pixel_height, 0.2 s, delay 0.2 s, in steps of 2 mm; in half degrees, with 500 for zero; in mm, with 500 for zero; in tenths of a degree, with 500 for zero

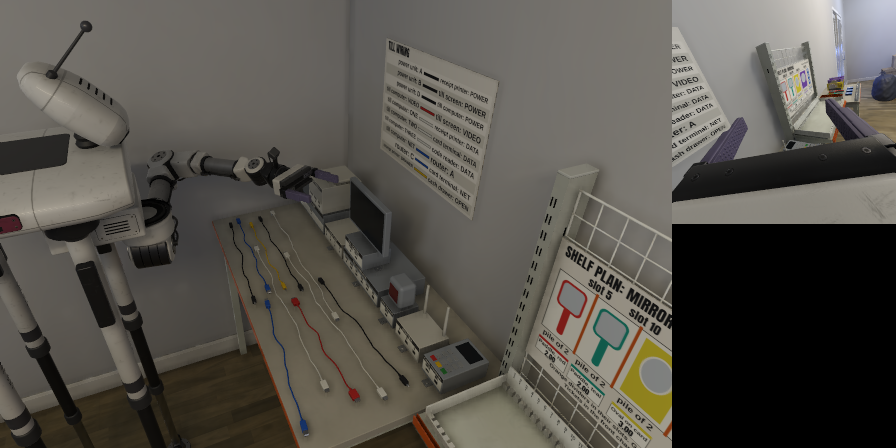R -40 577 1058, 81 -7 -58, -58 4 -81, 110. Base. Camera 1850, 0 55 84, 100 0 0

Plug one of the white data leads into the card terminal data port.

R325182617426451519500 B500500500
